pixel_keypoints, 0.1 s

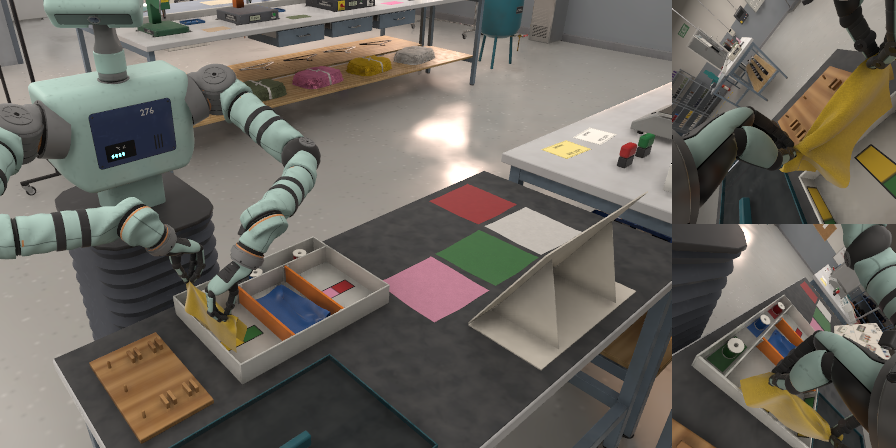R -310 112 1210, 1 87 50, 77 -32 55, 0, tips 13 31 105, 16 41 105, 4 39 104. L -218 176 1119, 0 87 50, 77 -32 56, 0, tips 13 -36 103, 16 -47 104, 4 -46 104. Base. Camera 856, 0 -87 -50

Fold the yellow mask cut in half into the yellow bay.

R348509504351584504360579504t502520492i500487494m500496498 L384563506395634506386640506t502487495i500510496m500503499 B500500500
